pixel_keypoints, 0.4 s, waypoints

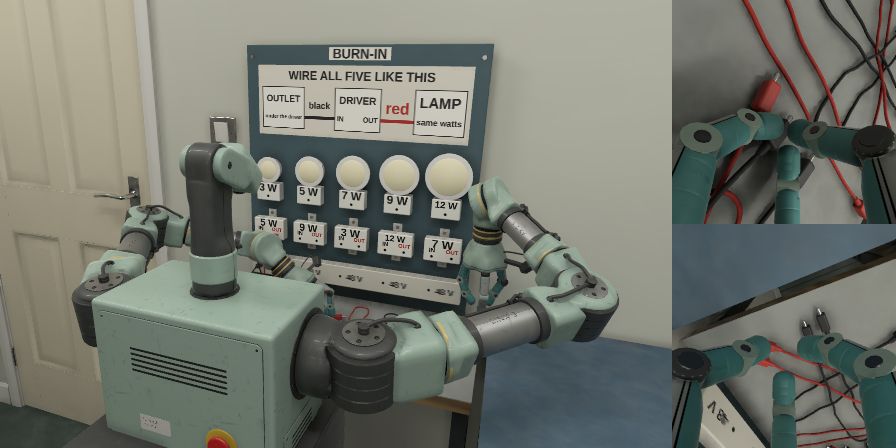R 318 170 1049, 3 92 38, -95 14 -26, 24, tips 0 -20 147, 17 10 147, -17 10 147. L -20 231 1207, 68 73 4, 69 -63 -35, 11, tips 0 11 143, 13 -2 143, -16 -5 145. Base. Camera 583, 2 -96 -28

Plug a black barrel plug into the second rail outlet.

R647541500652611501632617499t500500500i500501500m500501500 L458587493495632491485645493t500503502i502497502m500499500 B500500500
